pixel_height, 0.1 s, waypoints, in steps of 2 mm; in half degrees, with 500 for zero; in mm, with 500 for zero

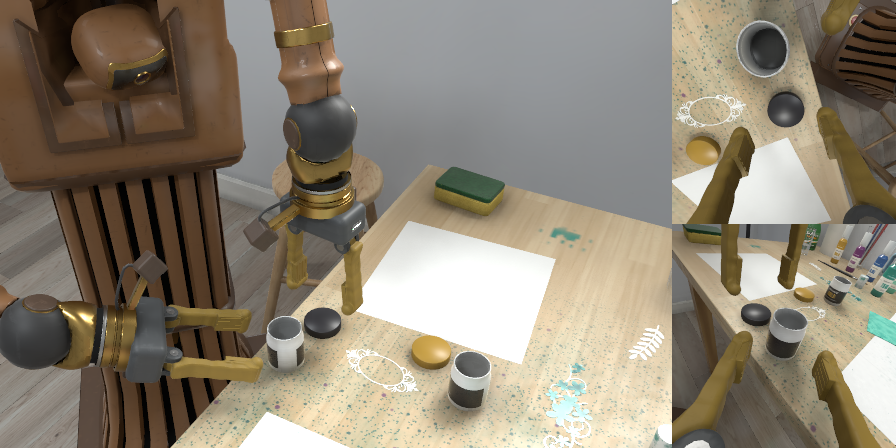R -104 525 521, 91 33 25, 26 1 -97, 62. L -13 501 591, 1 100 0, -82 1 57, 64. Camera 1314, 0 57 82, 100 0 0

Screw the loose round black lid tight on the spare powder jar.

R240343395500500500500 L323292402500500500500
